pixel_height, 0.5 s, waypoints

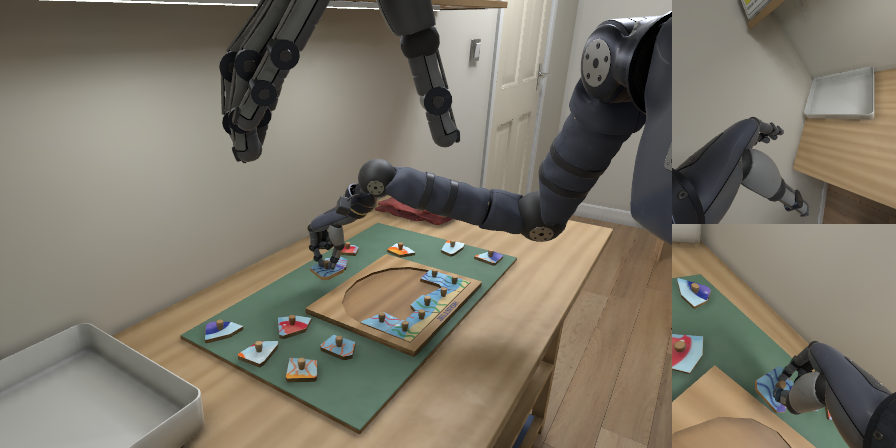R -23 468 952, 0 100 1, -88 0 48, 1, tips 15 36 124, 16 59 125, 7 44 67, -10 41 60, -22 40 54. L 8 60 301, 0 100 0, 99 0 11, 96, tips 15 12 123, 21 -106 124, 4 -106 125, -13 -107 122, -28 -104 102. Base. Camera 543, 0 37 93, 100 1 0

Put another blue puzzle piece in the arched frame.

R369263075499410500499t501507498i501493498m500500499r500500500l500500500 L349129483500500500500 B500500500
